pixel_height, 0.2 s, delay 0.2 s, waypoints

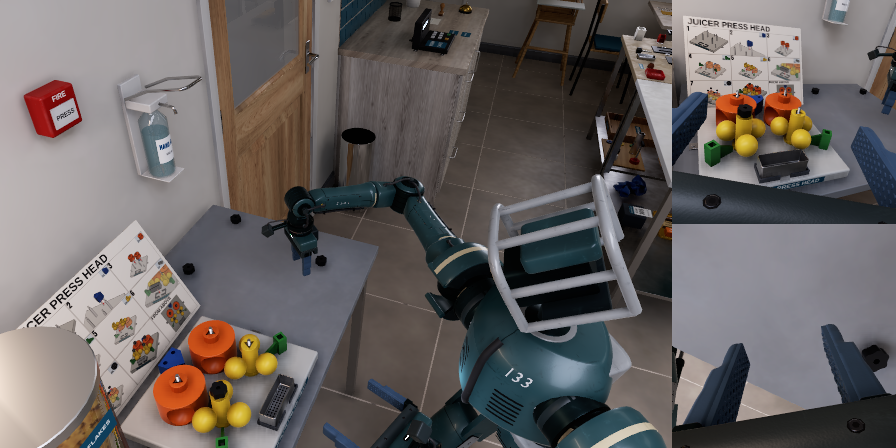R -54 941 1014, 2 100 2, -46 -1 89, 56. L 63 776 481, -76 7 64, 65 7 76, 110. Base. Camera 1078, 3 62 78, 100 -4 0

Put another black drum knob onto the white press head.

R314248114498441498503 L353407301 B500499500
